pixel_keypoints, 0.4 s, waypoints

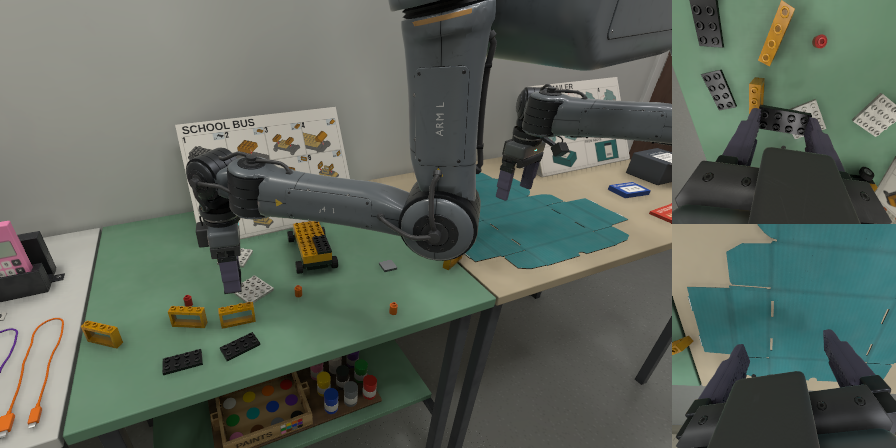R 446 -88 990, 0 86 51, 80 -31 51, 94. L -197 96 752, 0 86 52, -23 -50 83, 56. Base. Camera 1332, 0 -86 -51

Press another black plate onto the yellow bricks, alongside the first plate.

R688377500 L445450605448514588451540606
